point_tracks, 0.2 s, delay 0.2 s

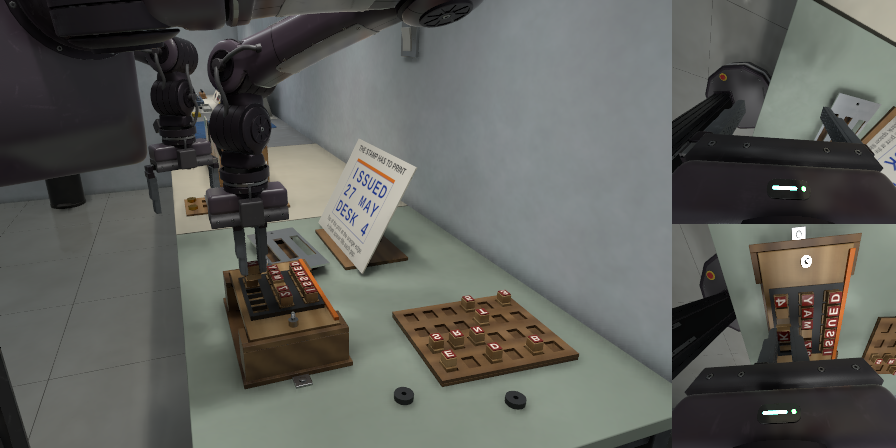R -127 62 748, 2 94 35, 95 -13 29, 17. L -306 -47 1009, 1 93 36, 82 -21 53, 110. Base. Camera 1203, -1 -93 -36
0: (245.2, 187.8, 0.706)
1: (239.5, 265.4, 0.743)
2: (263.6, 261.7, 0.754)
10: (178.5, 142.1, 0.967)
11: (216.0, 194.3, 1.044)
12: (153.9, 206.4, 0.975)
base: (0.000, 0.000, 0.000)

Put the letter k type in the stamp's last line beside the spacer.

0: (245.2, 200.8, 0.712)
1: (244.9, 276.1, 0.752)
2: (257.9, 274.1, 0.758)
10: (178.9, 142.1, 0.966)
11: (216.4, 194.4, 1.043)
12: (154.2, 206.4, 0.974)
